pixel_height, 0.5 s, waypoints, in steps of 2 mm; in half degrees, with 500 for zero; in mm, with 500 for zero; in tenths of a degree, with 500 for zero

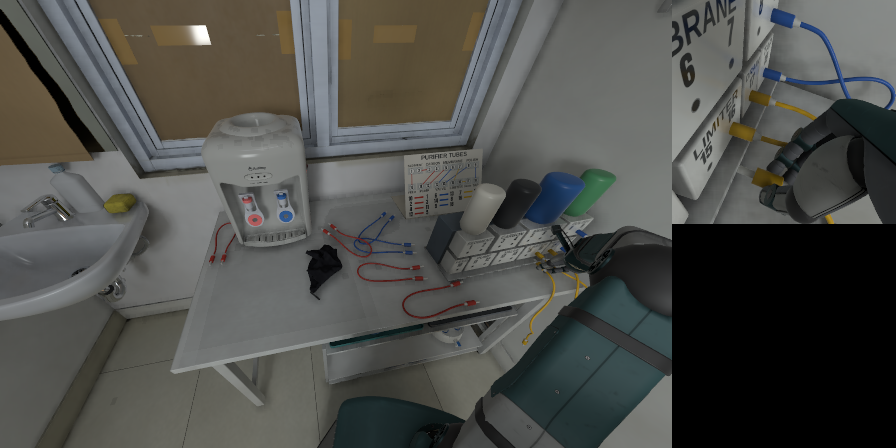R 689 599 458, -18 90 39, 98 16 9, 8, tips 15 33 124, 20 57 126, 3 56 125. Base. Camera 1397, 0 66 75, 100 0 0

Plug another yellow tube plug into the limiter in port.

R541265397500499500492t501512497i500492497m501495498 B500500500
